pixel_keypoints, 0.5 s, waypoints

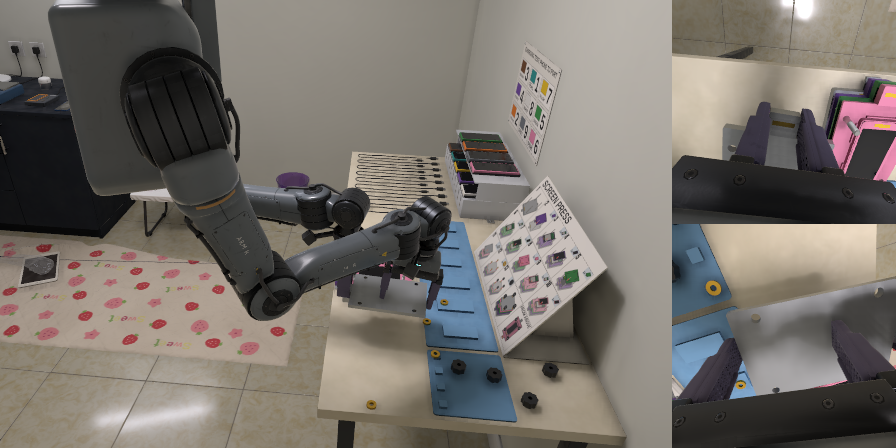R 156 161 1114, -14 83 53, -97 -21 7, 94. L 20 144 1155, -5 85 52, 18 -50 85, 30. Base. Camera 828, 3 -86 -52

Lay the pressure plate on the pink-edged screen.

R580539499591614498542594500 L512522501512579498508595504 B500500500
